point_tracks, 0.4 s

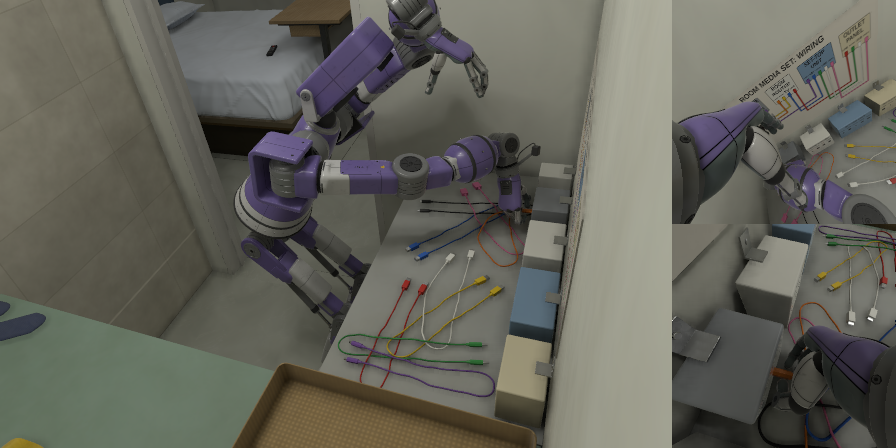R 548 -31 1483, 62 48 63, -35 88 -33, 11, tips 17 29 107, 18 65 108, 6 44 73, -10 40 65. L 270 -304 1175, 15 77 62, -91 -13 38, 96, tips 15 12 123, 21 -106 124, 4 -106 125, -13 -107 122. Base. Camera 1015, -15 -77 -62
0: (508.6, 190.6, 1.408)
1: (526.7, 207.5, 1.488)
2: (524.3, 216.8, 1.478)
3: (0.017, 0.029, 0.107)
4: (0.018, 0.065, 0.108)
5: (0.006, 0.044, 0.073)
6: (-0.010, 0.040, 0.065)
10: (453.3, 37.2, 1.100)
11: (428.5, 88.7, 1.197)
12: (479.5, 90.5, 1.153)
13: (0.015, 0.012, 0.123)
14: (0.021, -0.106, 0.124)
15: (0.004, -0.106, 0.125)
16: (-0.013, -0.107, 0.122)
base: (0.000, 0.000, 0.000)

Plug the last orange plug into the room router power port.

0: (504.7, 185.4, 1.390)
1: (523.1, 202.6, 1.470)
2: (520.8, 212.0, 1.460)
5: (0.006, 0.044, 0.074)
